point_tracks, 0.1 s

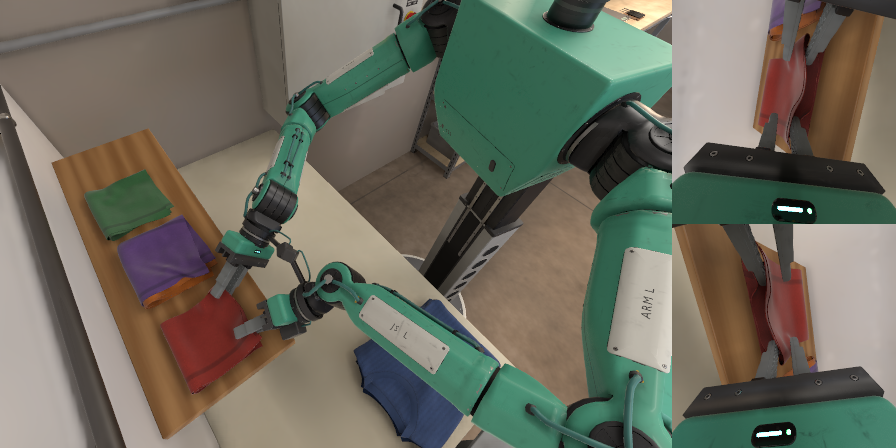R -228 135 638, -51 86 1, -38 -21 -90, 19. L -168 200 592, -86 45 26, 38 22 90, 19. Base. Camera 1776, 5 -58 -81
0: (252.1, 238.9, 0.636)
1: (228.5, 290.2, 0.655)
2: (214.9, 289.7, 0.620)
10: (298.1, 305.2, 0.562)
11: (251.6, 328.8, 0.610)
12: (238.4, 330.7, 0.575)
base: (0.000, 0.000, 0.000)

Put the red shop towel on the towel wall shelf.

0: (257.5, 234.0, 0.641)
1: (233.9, 285.1, 0.660)
2: (220.7, 284.3, 0.625)
10: (305.3, 302.4, 0.563)
11: (258.3, 326.2, 0.611)
12: (245.5, 327.9, 0.576)
